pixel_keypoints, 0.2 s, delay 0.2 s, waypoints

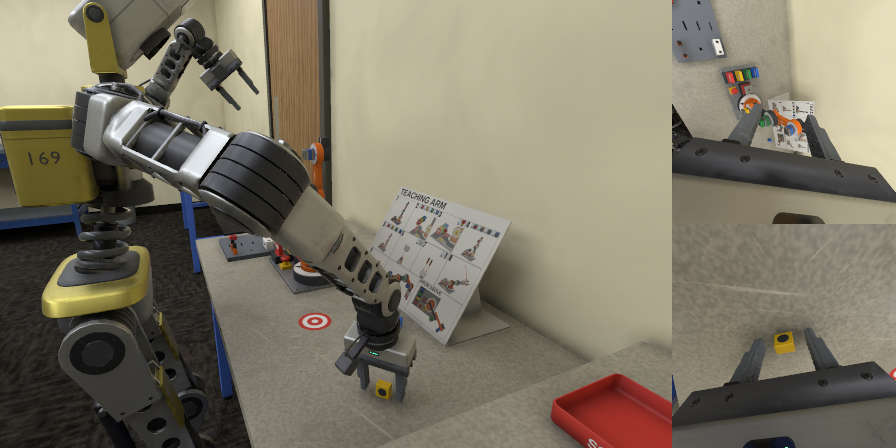R 83 289 687, 10 88 46, -89 -13 45, 56. L -257 -359 1106, 60 65 47, 79 -58 -19, 60. Base. Camera 1242, -1 -96 -29

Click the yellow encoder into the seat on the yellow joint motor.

R542672503566757504526736503 L379258500420298500399325500 B500500500
